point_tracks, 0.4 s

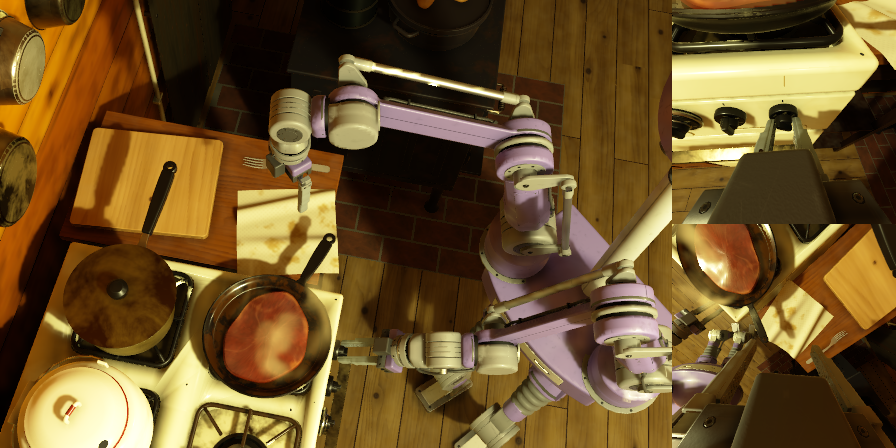R -88 -67 1478, -6 44 89, -57 -75 33, 80. L 21 272 1672, -79 11 61, 18 -90 40, 25. Camera 2452, 6 -44 -89
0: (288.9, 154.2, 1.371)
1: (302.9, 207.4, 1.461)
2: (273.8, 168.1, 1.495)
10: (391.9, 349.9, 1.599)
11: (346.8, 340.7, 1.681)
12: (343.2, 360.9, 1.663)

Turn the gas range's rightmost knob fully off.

0: (288.7, 154.3, 1.371)
1: (302.7, 207.5, 1.461)
2: (273.5, 168.2, 1.495)
10: (393.5, 338.2, 1.613)
11: (345.8, 346.1, 1.680)
12: (344.4, 354.0, 1.666)
